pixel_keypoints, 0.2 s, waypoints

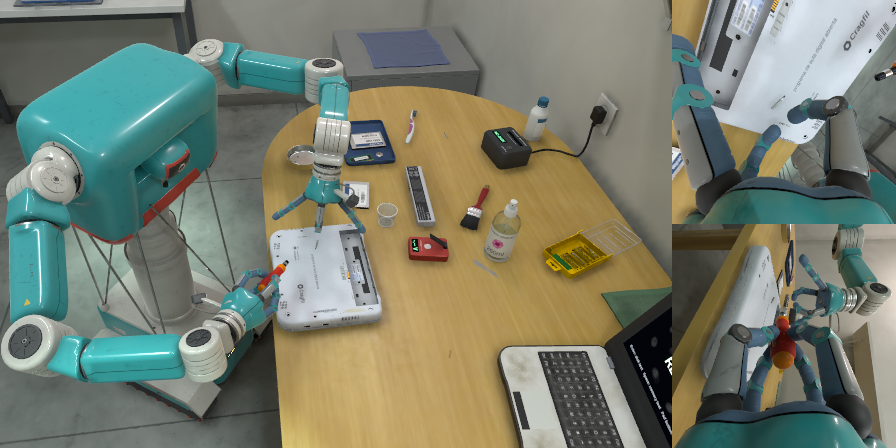R -132 113 1061, 40 -47 78, 71 -37 -59, 17, tips 0 -16 122, 14 0 122, 0 14 122, -16 0 122. L -38 8 1198, -14 87 47, -6 47 -88, 15, tips 0 14 111, 96 0 109, 0 -14 111, -96 0 109. Base. Camera 1674, 3 -72 -69

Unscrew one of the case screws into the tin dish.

R398641500428587496435583504t500523485i469508477m505464470r530510479 L485436494483515500477499501t500500500i500500500m500500500r500500500 B500500500
